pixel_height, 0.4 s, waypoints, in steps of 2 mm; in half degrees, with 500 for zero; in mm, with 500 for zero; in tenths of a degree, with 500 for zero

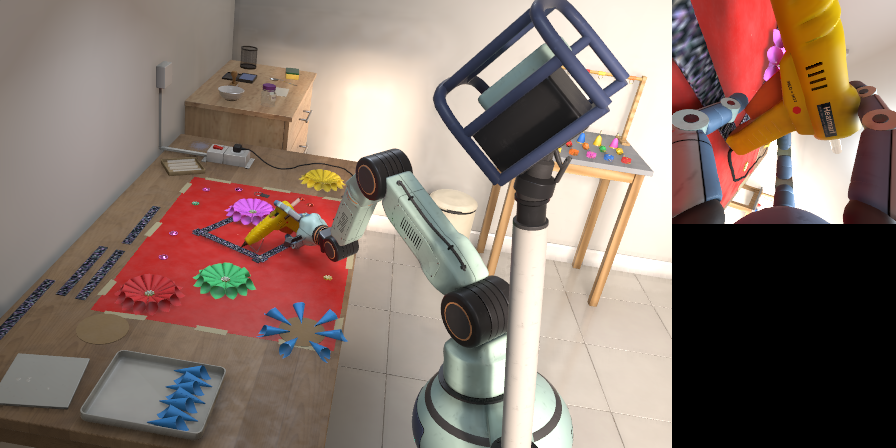R -14 901 1765, -54 18 82, 16 -94 31, 85, tips 0 -53 147, 68 39 146, -17 10 147. Base. Camera 1722, 6 45 89, 99 -13 0

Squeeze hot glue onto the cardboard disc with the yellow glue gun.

R292218413500500500481t500511499i485491504m511493494
